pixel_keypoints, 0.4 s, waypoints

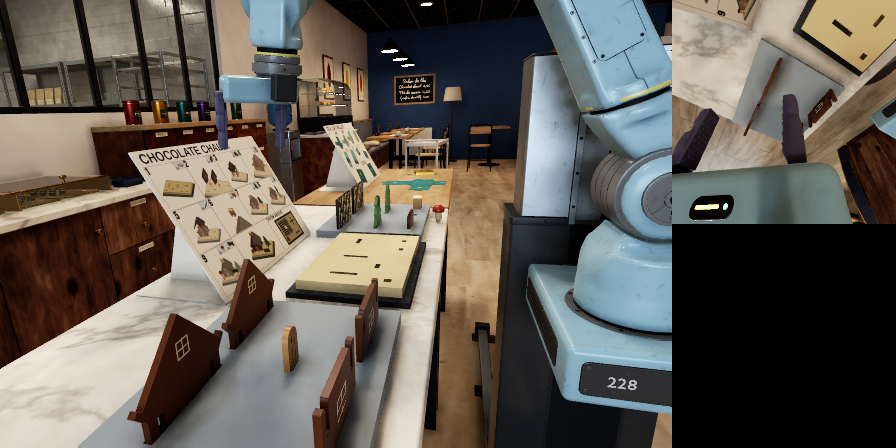R -90 -128 602, -7 92 39, 91 -10 41, 72. Base. Camera 1132, -5 -96 -27

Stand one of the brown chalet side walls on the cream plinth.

R444254501425381518458380495
